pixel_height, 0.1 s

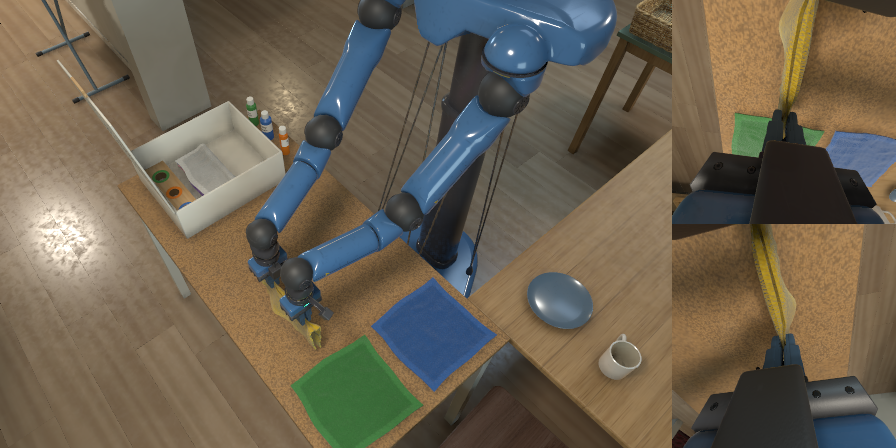R -203 1272 745, 0 100 0, -78 0 -62, 7. L -114 1272 632, 0 100 0, 78 0 62, 9. Base. Camera 1408, -2 81 59, 100 2 0

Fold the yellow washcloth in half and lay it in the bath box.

R271277150500500500498 L302314151500500500499 B500500500
